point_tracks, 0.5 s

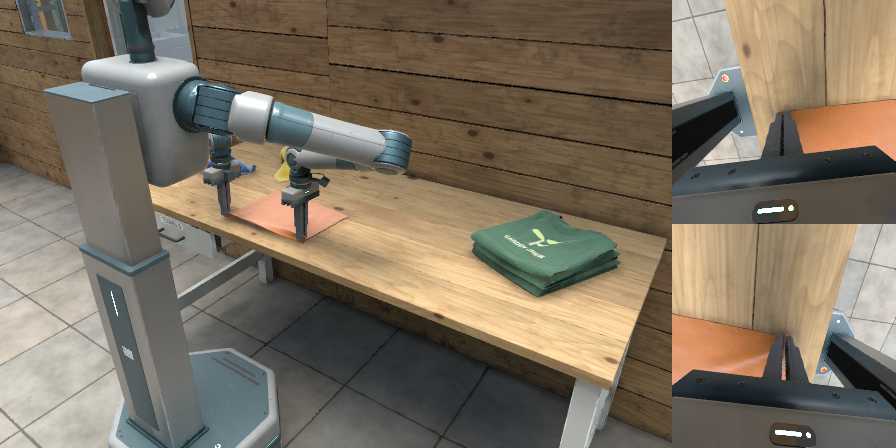R -110 34 1686, -1 91 42, -60 33 -73, 6. L -384 -44 1848, -1 91 42, 59 -34 73, 3. Base. Camera 1648, -3 -88 -47
0: (299.9, 198.6, 1.636)
1: (303.1, 232.2, 1.696)
2: (297.8, 235.1, 1.676)
10: (221.7, 178.0, 1.797)
11: (227.1, 209.5, 1.856)
12: (222.2, 211.5, 1.840)
base: (0.000, 0.000, 0.000)

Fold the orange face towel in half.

0: (302.2, 192.2, 1.634)
1: (304.2, 226.9, 1.690)
2: (298.6, 229.4, 1.669)
10: (223.5, 170.4, 1.794)
11: (226.9, 203.0, 1.848)
12: (222.4, 204.5, 1.832)
